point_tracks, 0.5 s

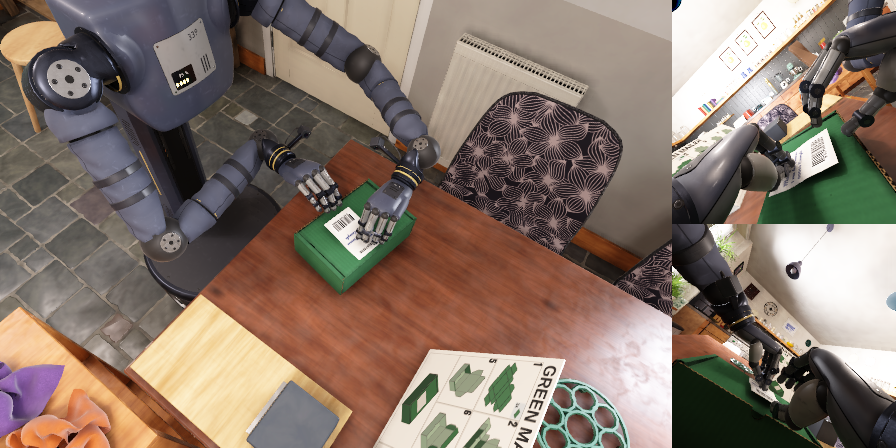R -10 -46 927, 54 82 17, 44 -10 -89, 26, tips 15 26 124, 21 67 126, 4 67 125, -13 68 122, -28 70 109. L 62 23 915, -34 81 47, 48 -28 83, 0, tips 14 -49 122, 23 -53 126, 4 -52 125, -13 -46 121, -27 -49 109. Base. Camera 1612, 6 -54 -84
0: (300.7, 156.8, 0.906)
1: (326.2, 203.9, 0.948)
2: (335.0, 201.0, 0.907)
3: (0.015, 0.026, 0.124)
4: (0.021, 0.067, 0.126)
5: (0.004, 0.067, 0.125)
6: (-0.013, 0.068, 0.122)
7: (-0.028, 0.070, 0.109)
10: (385.1, 187.1, 0.858)
11: (365.1, 232.1, 0.923)
12: (361.3, 234.9, 0.906)
13: (0.014, -0.049, 0.122)
14: (0.023, -0.053, 0.126)
15: (0.004, -0.052, 0.125)
16: (-0.013, -0.046, 0.121)
17: (-0.027, -0.049, 0.109)
base: (0.000, 0.000, 0.000)

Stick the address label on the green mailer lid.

0: (277.3, 172.3, 0.836)
1: (306.5, 218.0, 0.899)
2: (321.4, 214.7, 0.850)
3: (0.015, 0.019, 0.124)
4: (0.021, 0.075, 0.126)
5: (0.004, 0.075, 0.125)
6: (-0.013, 0.076, 0.122)
7: (-0.028, 0.078, 0.109)
10: (384.3, 190.6, 0.863)
11: (364.3, 234.4, 0.930)
12: (360.5, 237.3, 0.913)
13: (0.015, -0.047, 0.122)
14: (0.021, -0.045, 0.124)
15: (0.005, -0.048, 0.125)
